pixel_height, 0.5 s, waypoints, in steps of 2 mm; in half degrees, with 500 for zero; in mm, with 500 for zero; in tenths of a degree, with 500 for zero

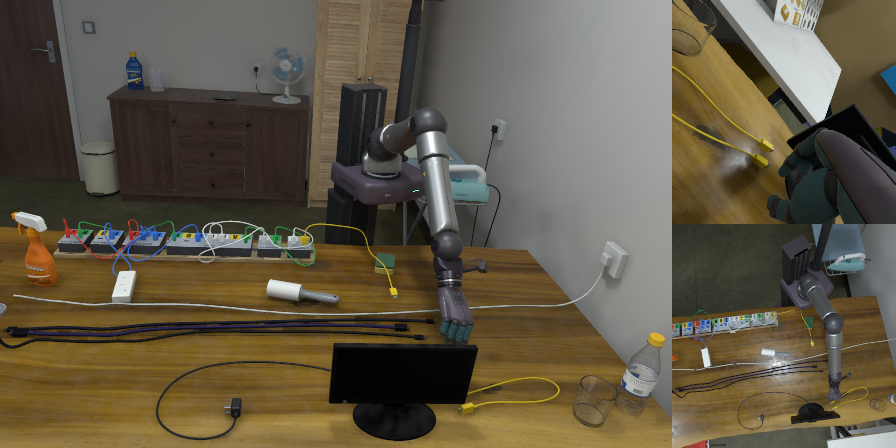R 342 783 997, -11 99 -9, 27 -5 -96, 12, tips 15 27 124, 15 66 125, 6 43 75, -10 40 66, -22 39 60. Base. Camera 1647, 3 43 90, 100 -7 0

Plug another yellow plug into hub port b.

R472372415493491542499t500500500i500500500m501500500r500500499l501500500 B499500500
